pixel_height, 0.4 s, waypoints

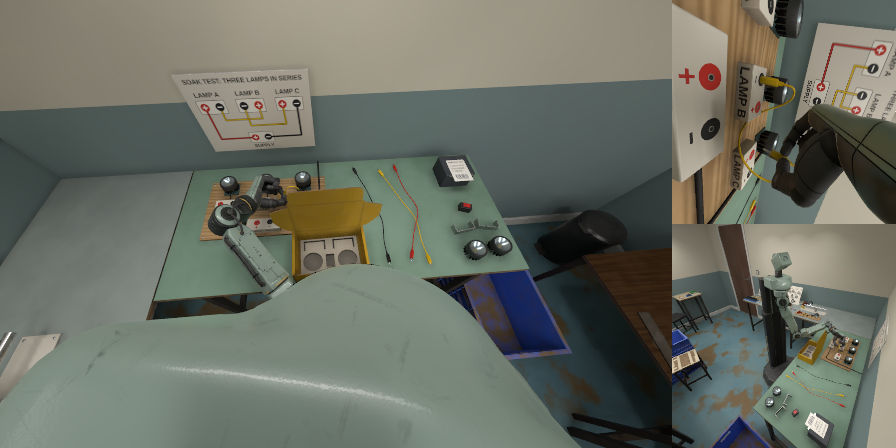R -182 651 509, 79 48 37, -42 0 91, 0, tips 23 42 129, 26 64 131, 8 54 76, -14 52 68. Base. Camera 755, 0 86 50, 100 0 0

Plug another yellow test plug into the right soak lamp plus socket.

R295187093512500474500t502516492i502485490m500500500r500499500 B500500500
